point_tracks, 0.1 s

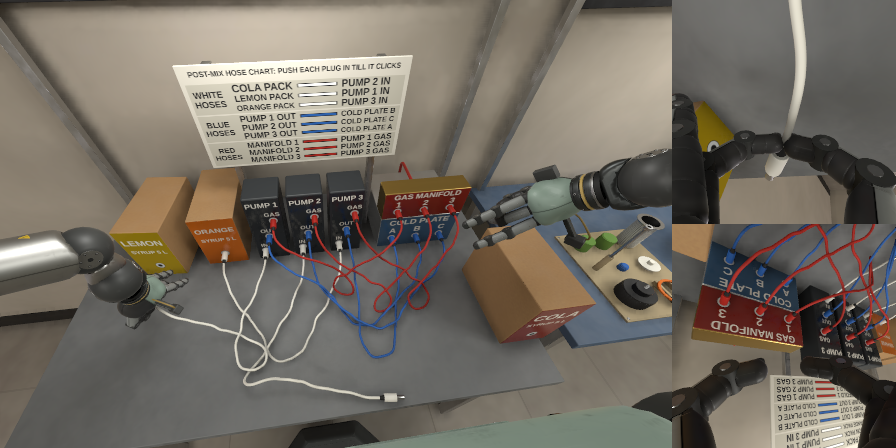R 331 -29 574, -44 14 89, -74 50 -45, 25, tips 0 -22 129, 23 102 129, 0 20 130, -23 103 129. L -455 206 686, -27 46 85, -36 77 -53, 0, tips 0 9 128, 23 -84 143, 0 -8 131, -23 -86 142. Base. Camera 738, 0 -67 -75
0: (559.3, 196.4, 0.468)
1: (497.6, 204.2, 0.585)
2: (487.2, 214.4, 0.564)
3: (0.000, -0.022, 0.129)
4: (0.023, 0.102, 0.129)
5: (0.000, 0.020, 0.130)
6: (-0.023, 0.103, 0.129)
10: (137.2, 293.6, 0.584)
11: (150.7, 308.7, 0.681)
12: (156.4, 301.3, 0.691)
13: (0.000, 0.009, 0.128)
14: (0.023, -0.084, 0.143)
15: (0.000, -0.008, 0.131)
16: (-0.023, -0.086, 0.142)
base: (0.000, 0.000, 0.000)

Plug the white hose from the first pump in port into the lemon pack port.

0: (559.3, 196.5, 0.468)
1: (497.6, 204.3, 0.584)
2: (487.3, 214.5, 0.564)
3: (0.000, -0.023, 0.129)
4: (0.023, 0.103, 0.129)
5: (0.000, 0.021, 0.130)
10: (128.1, 291.1, 0.580)
11: (146.5, 304.8, 0.680)
12: (153.1, 297.9, 0.690)
13: (0.000, -0.001, 0.121)
14: (0.023, -0.087, 0.141)
15: (0.000, 0.011, 0.118)
16: (-0.023, -0.087, 0.141)
